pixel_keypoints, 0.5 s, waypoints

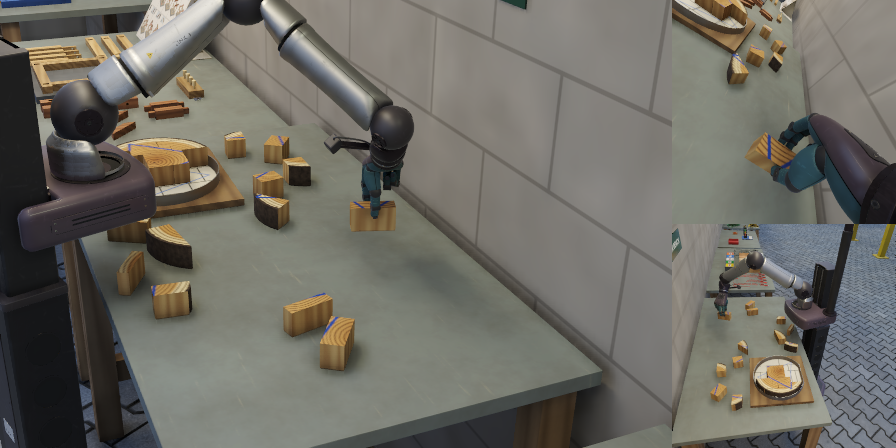R 72 -34 1831, 0 89 46, -9 -45 89, 27, tips 15 25 124, 24 67 125, 6 67 125, -10 42 57, -22 41 51. Base. Camera 892, 1 -90 -44

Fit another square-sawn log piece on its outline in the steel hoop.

R473351561477436564467428553t502524492i499489497m500486495r500501499l501500501 B500500500
